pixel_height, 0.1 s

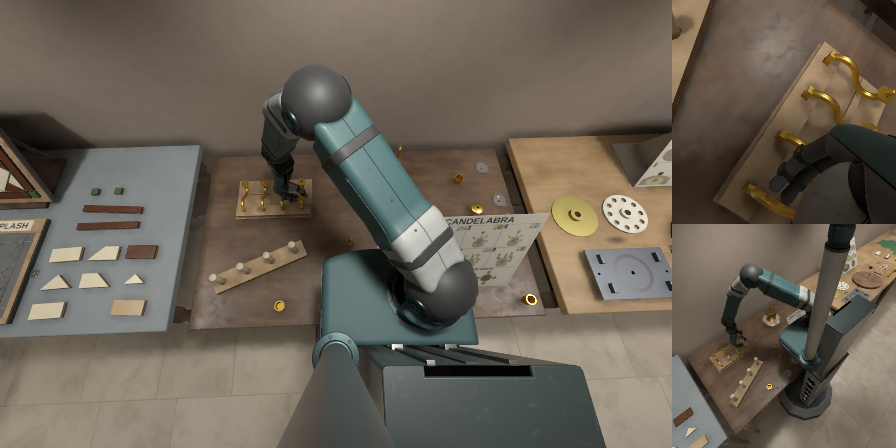R -127 810 418, 60 80 -7, -79 60 9, 30, tips 15 24 124, 23 69 125, 7 70 126. Base. Head 0 69. Camera 898, 0 93 36, 100 0 0

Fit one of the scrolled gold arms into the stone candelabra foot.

R299198068500500500501t500500500i500500500m500500500 E500499
